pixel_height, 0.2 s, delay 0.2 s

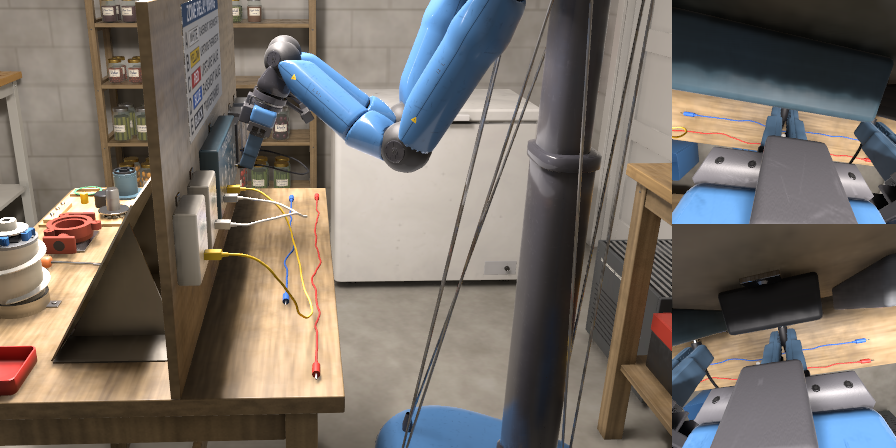R -190 398 1574, -35 94 -1, -3 0 100, 11. L -185 398 1445, -35 94 -2, -5 0 100, 11. Base. Camera 601, 0 35 94, 100 -1 0

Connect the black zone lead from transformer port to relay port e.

R245145204500500501489 L241160203500500501489 B500500500
